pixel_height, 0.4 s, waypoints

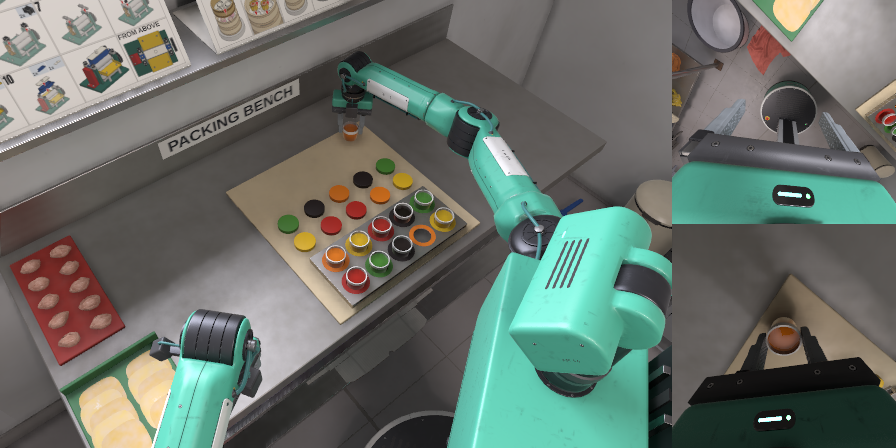R 73 1038 1143, 0 100 -1, 100 0 -9, 48. L -133 822 277, 0 100 0, 35 0 94, 110. Base. Camera 1083, 2 80 60, 100 -3 0

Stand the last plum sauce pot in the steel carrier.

R351127053500500500493 L236395261500500500500 B500501501
